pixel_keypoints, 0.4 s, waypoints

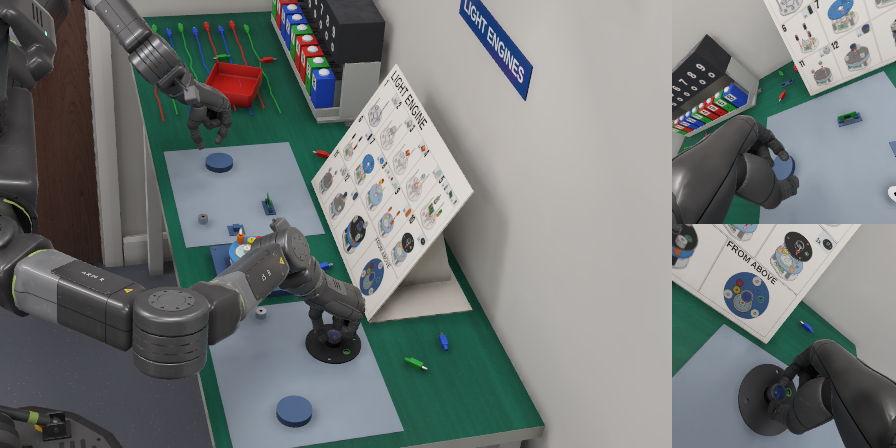R 0 182 1779, -7 79 61, 97 -7 21, 12, tips 15 27 124, 16 62 125, 7 45 63, -10 43 56, -22 42 51. L -242 -160 2055, -8 79 60, -82 30 -50, 11, tips 15 -28 124, 15 -66 125, 6 -43 74, -10 -40 66, -21 -39 59. Base. Camera 1246, 8 -79 -60

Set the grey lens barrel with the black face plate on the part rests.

R504581501488664501509662501t500496500i500504500m500500500r500500500l500500500 L374293500366378499382370501t500500500i500501500m500500500r500500500l500500500 B500500500
